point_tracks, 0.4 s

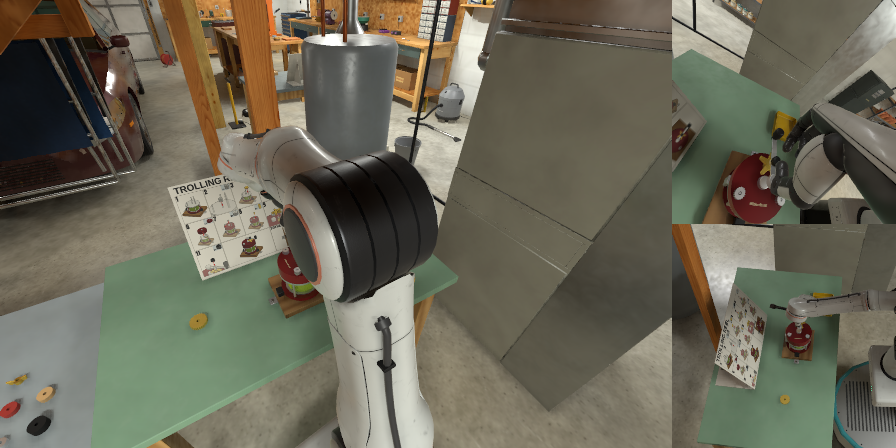R -69 38 777, -4 77 63, 97 -12 22, 8, tips 24 45 155, 25 87 157, 9 61 99, -14 59 86, -31 57 78. Base. Camera 722, 0 -77 -63
0: (308.5, 200.5, 0.701)
1: (304.1, 237.9, 0.774)
2: (314.2, 236.5, 0.780)
3: (0.024, 0.045, 0.155)
4: (0.025, 0.087, 0.157)
5: (0.009, 0.061, 0.099)
6: (-0.014, 0.059, 0.086)
7: (-0.031, 0.057, 0.078)
base: (0.000, 0.000, 0.000)

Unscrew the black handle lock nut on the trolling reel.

0: (304.2, 200.7, 0.702)
1: (303.6, 235.7, 0.784)
2: (311.2, 239.7, 0.771)
3: (0.024, 0.046, 0.155)
5: (0.009, 0.062, 0.105)
6: (-0.014, 0.058, 0.093)
7: (-0.030, 0.056, 0.082)
